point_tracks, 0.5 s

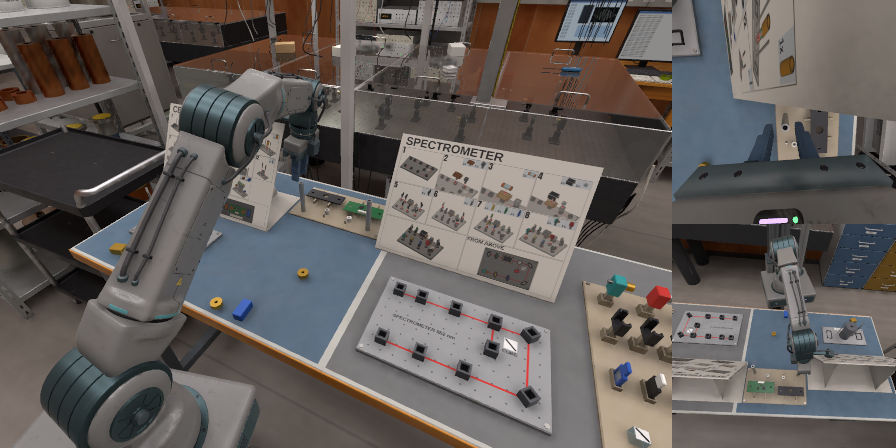R -103 -142 915, -15 73 67, 40 -57 71, 30. Base. Camera 595, -1 -78 -62
0: (301.4, 133.1, 0.834)
1: (293.7, 176.5, 0.897)
2: (302.4, 168.2, 0.933)
base: (0.000, 0.000, 0.000)

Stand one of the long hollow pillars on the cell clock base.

0: (303.0, 146.9, 0.859)
1: (295.3, 188.2, 0.921)
2: (303.7, 179.7, 0.957)
